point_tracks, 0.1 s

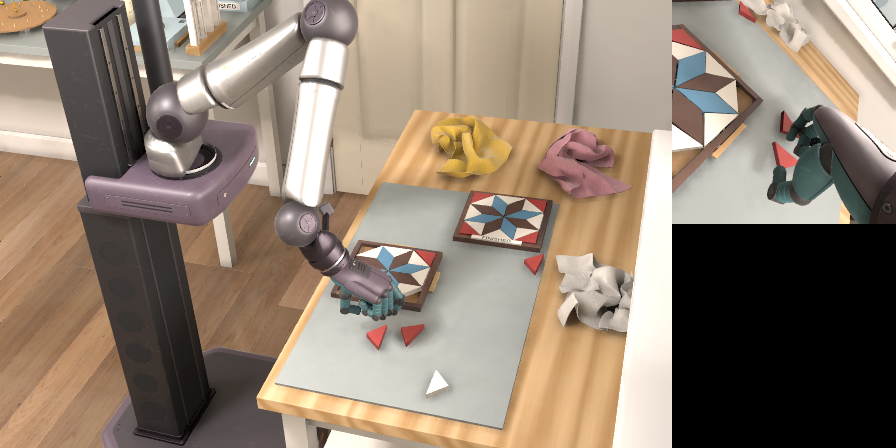R 64 164 1646, 6 82 57, 99 4 -17, 22, tips 16 21 107, 17 73 108, 6 44 74, -10 40 66, -22 39 60. Base. Camera 1123, -7 -82 -57
0: (367.9, 261.9, 1.577)
1: (359.1, 314.6, 1.649)
2: (382.7, 316.0, 1.642)
3: (0.016, 0.021, 0.107)
4: (0.017, 0.073, 0.108)
5: (0.006, 0.044, 0.074)
6: (-0.010, 0.040, 0.066)
7: (-0.022, 0.039, 0.060)
base: (0.000, 0.000, 0.000)

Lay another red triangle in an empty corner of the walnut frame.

0: (370.4, 274.7, 1.565)
1: (361.6, 326.3, 1.639)
2: (384.9, 329.6, 1.628)
4: (0.016, 0.074, 0.108)
5: (0.006, 0.044, 0.073)
7: (-0.021, 0.039, 0.060)
